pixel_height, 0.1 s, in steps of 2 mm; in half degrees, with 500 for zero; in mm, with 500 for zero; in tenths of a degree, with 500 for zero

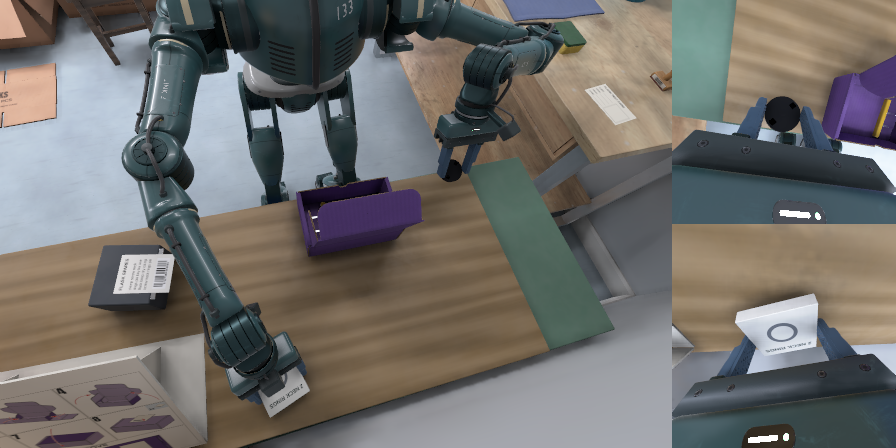R -55 659 -54, 21 91 -35, 86 0 51, 82. L 301 550 368, 8 93 -37, -97 0 -23, 47. Base. Camera 1463, 7 92 38, 100 -8 0

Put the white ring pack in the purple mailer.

R276374427500500500490 L455168456500500500490 B500500500
